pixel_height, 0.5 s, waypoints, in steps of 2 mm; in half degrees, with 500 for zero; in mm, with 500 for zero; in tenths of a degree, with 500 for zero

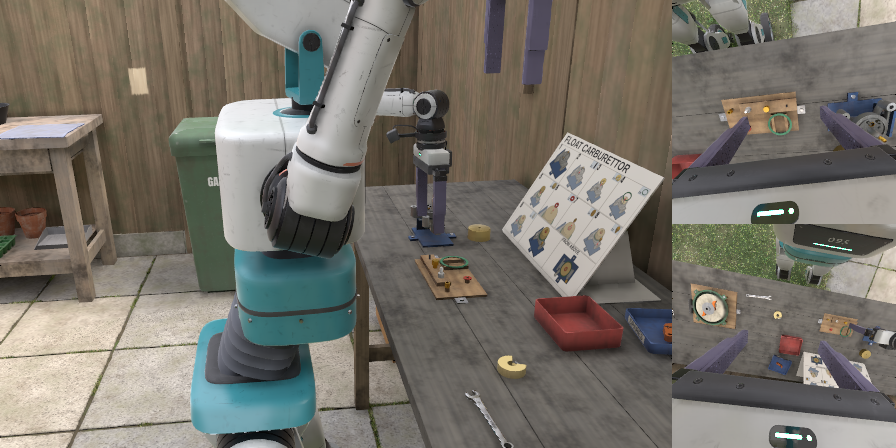R 249 95 873, 0 100 0, -14 0 99, 128. L 206 470 1278, 1 100 -6, -13 6 99, 128. Base. Camera 1437, -1 35 94, 100 2 0

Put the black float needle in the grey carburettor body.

R510069671 L427220482506502502500
